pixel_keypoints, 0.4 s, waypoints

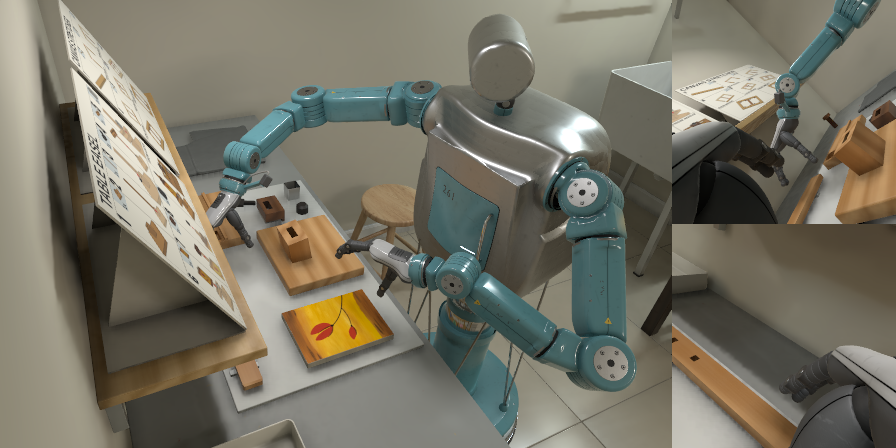R -249 64 1218, 21 93 32, -77 35 -53, 95, tips 15 -9 124, 24 100 126, 6 103 125. L 55 101 1101, -54 47 70, 68 73 4, 96, tips 15 12 123, 21 -106 124, 4 -106 125. Camera 895, 5 -80 -60

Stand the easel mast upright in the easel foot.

R371520470407589440358608455t500500500i500502500m500500500 L560533500544600500507540500
